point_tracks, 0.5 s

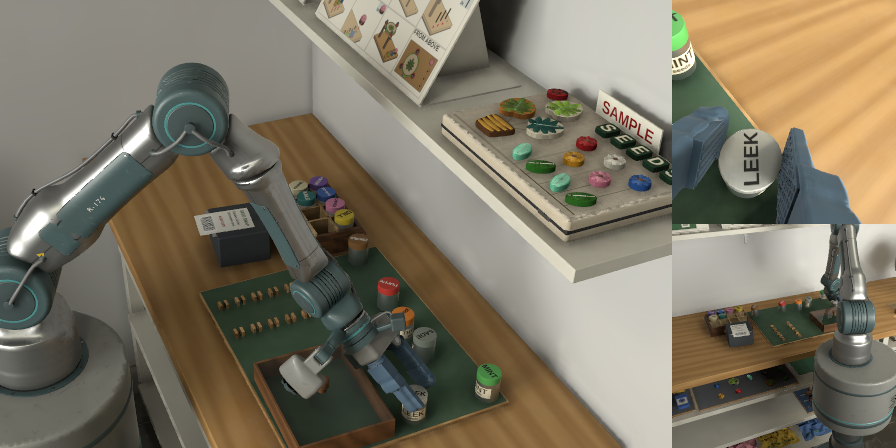R 130 294 1605, 63 77 12, -47 50 -73, 41. Base. Camera 1201, 1 -83 -56
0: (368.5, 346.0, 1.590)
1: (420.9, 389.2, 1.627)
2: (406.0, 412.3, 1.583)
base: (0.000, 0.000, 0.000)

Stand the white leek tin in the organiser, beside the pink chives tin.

0: (369.4, 336.0, 1.578)
1: (421.5, 380.7, 1.613)
2: (407.7, 401.9, 1.573)
